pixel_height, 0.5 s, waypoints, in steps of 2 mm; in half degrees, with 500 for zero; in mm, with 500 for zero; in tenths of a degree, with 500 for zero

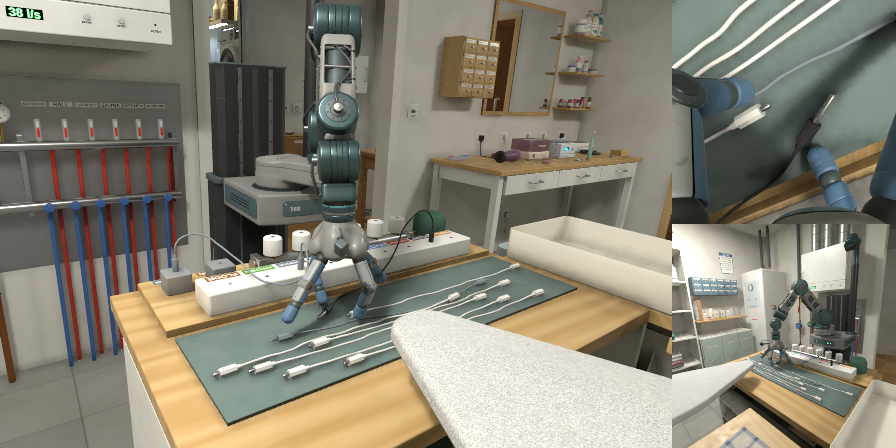R 22 370 754, 5 100 -5, -72 7 69, 70, tips 0 -44 157, 124 0 138, 0 44 158, -124 0 138. Base. Camera 1180, 1 28 96, 100 -4 0

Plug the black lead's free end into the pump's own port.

R349308404500500500501i500500500m500500500r500500500 B500500500
